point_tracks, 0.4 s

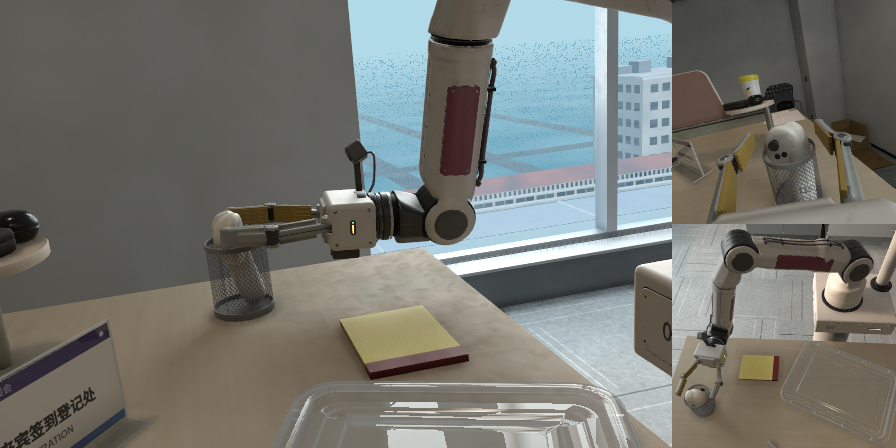R -132 3 868, -99 7 -9, -11 -24 96, 98. Camera 325, -10 -96 -25
0: (325.1, 219.0, 0.879)
1: (230.8, 237.7, 0.811)
2: (234.5, 215.0, 0.925)

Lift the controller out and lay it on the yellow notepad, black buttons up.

0: (325.0, 166.9, 0.869)
1: (241.4, 212.8, 0.802)
2: (240.4, 202.5, 0.918)
